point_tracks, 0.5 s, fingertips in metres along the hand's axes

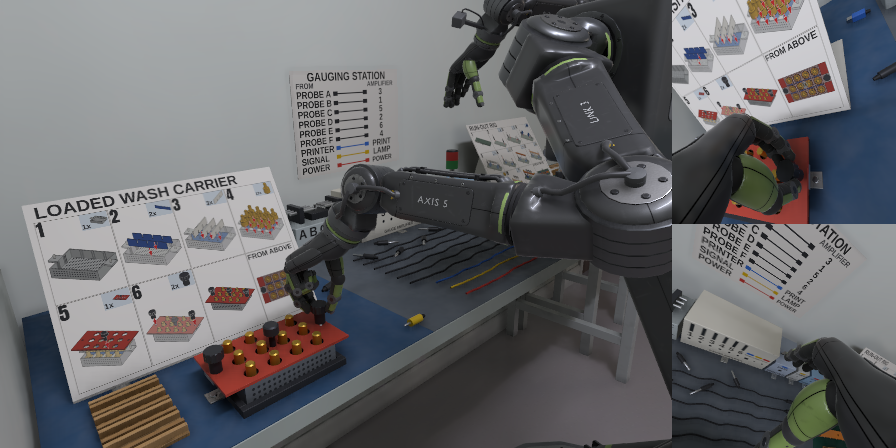R 309 -295 1029, 6 96 29, -39 -24 89, 96, tips 15 -12 123, 21 106 124, 4 106 125, -13 107 122, -28 104 102. L -27 129 685, 7 96 28, 91 6 -41, 20, tips 16 -28 124, 23 -63 125, 6 -64 126, -10 -43 56, -22 -42 51. Base. Camera 394, -6 -96 -29
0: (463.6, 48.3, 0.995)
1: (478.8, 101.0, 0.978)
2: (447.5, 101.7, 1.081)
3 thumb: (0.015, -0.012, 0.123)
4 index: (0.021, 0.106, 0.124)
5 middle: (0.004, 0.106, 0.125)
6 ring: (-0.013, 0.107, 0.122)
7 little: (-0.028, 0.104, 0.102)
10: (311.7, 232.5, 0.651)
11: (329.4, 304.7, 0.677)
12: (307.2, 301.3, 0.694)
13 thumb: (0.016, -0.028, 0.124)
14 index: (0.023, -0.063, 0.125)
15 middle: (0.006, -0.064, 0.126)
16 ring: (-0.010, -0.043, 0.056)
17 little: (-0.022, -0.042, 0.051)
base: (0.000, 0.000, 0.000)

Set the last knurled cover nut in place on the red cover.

0: (463.3, 48.5, 0.995)
1: (478.5, 101.1, 0.978)
2: (447.2, 101.9, 1.081)
10: (311.2, 232.3, 0.649)
11: (319.7, 306.2, 0.672)
12: (315.3, 299.5, 0.696)
13 thumb: (0.017, -0.048, 0.118)
14 index: (0.022, -0.053, 0.122)
15 middle: (0.006, -0.056, 0.122)
16 ring: (-0.011, -0.043, 0.055)
17 little: (-0.022, -0.041, 0.051)
